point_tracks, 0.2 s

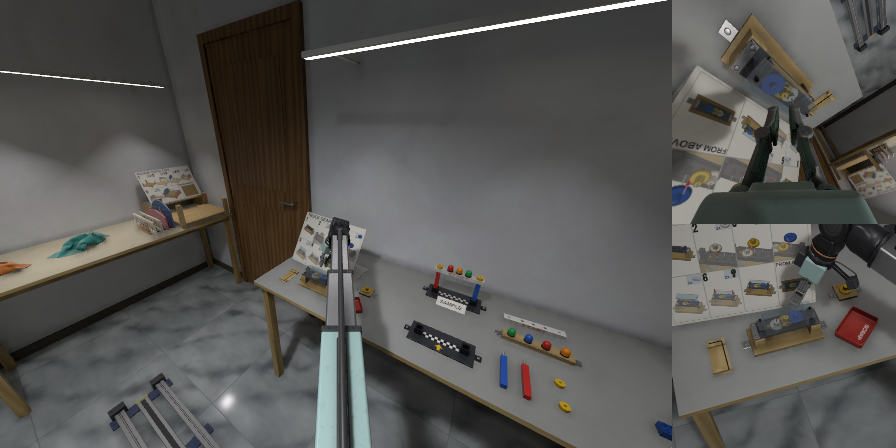R -57 187 1116, -31 77 56, -92 -11 -37, 13. Camera 771, 0 -92 -40
0: (330.6, 244.2, 1.049)
1: (326.2, 262.5, 1.123)
2: (319.6, 262.2, 1.110)

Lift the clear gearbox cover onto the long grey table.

0: (331.4, 245.6, 1.051)
1: (328.0, 265.9, 1.120)
2: (314.9, 257.9, 1.122)
